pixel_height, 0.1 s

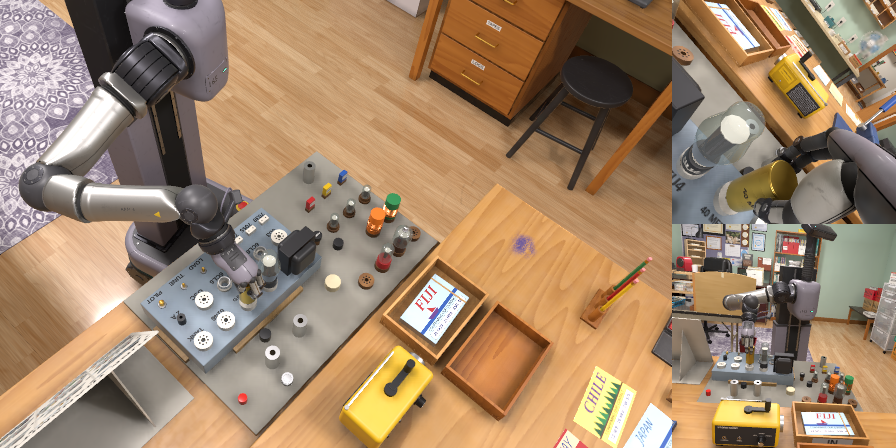R -73 937 488, 1 100 2, 75 1 -66, 27, tips 12 19 104, 20 59 105, 5 58 105, -8 36 47. Base. Camera 1089, 9 82 56, 99 -11 0

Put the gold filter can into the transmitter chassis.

R245283149501500500485t503525492i498486496m500490496r500500500 B500500500
